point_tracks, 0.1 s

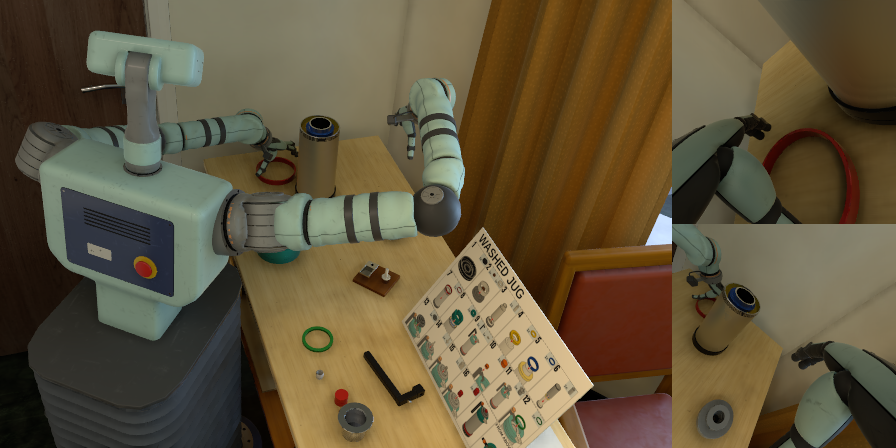R 152 -185 1646, -7 74 67, -15 -67 73, 81, tips 13 -24 95, 18 102 96, 4 103 97. L -166 -159 2064, -8 74 67, -68 45 -58, 81, tips 12 31 89, 18 -110 89, 3 -110 91. Base. Camera 1290, 7 -74 -67
0: (410.2, 94.2, 1.565)
1: (407.7, 153.7, 1.609)
2: (398.0, 127.2, 1.682)
3: (0.013, -0.024, 0.095)
4: (0.018, 0.102, 0.096)
5: (0.004, 0.103, 0.097)
10: (277.3, 131.2, 1.984)
11: (262.7, 173.7, 2.035)
12: (288.8, 159.3, 2.093)
13: (0.012, 0.031, 0.089)
14: (0.018, -0.110, 0.089)
15: (0.003, -0.110, 0.091)
base: (0.000, 0.000, 0.000)

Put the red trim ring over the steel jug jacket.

0: (410.3, 94.3, 1.565)
1: (407.7, 153.7, 1.609)
2: (398.1, 127.2, 1.682)
3: (0.012, -0.023, 0.095)
4: (0.018, 0.103, 0.096)
10: (276.4, 133.4, 1.990)
11: (262.2, 175.8, 2.041)
12: (288.2, 161.3, 2.099)
13: (0.012, 0.026, 0.093)
14: (0.018, -0.105, 0.094)
15: (0.003, -0.105, 0.095)
